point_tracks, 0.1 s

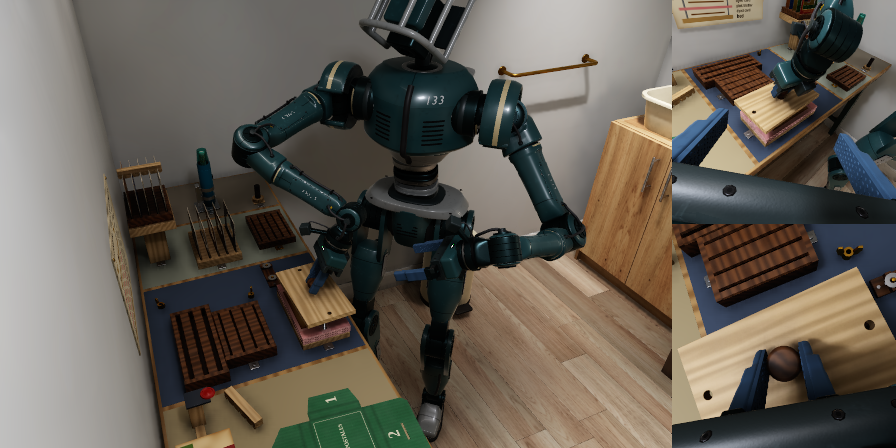R -58 150 1344, -46 80 39, -23 -53 82, 31. L 162 82 1179, -82 15 55, 44 -45 78, 110. Base. Camera 980, -1 -84 -55
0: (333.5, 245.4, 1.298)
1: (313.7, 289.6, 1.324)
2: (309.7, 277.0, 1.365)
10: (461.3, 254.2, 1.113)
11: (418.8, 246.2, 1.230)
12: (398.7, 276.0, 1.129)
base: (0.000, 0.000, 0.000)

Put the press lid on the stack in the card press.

0: (333.1, 243.7, 1.304)
1: (311.7, 283.0, 1.345)
2: (310.6, 278.1, 1.361)
10: (461.4, 254.2, 1.113)
11: (418.9, 246.1, 1.230)
12: (398.8, 276.0, 1.129)
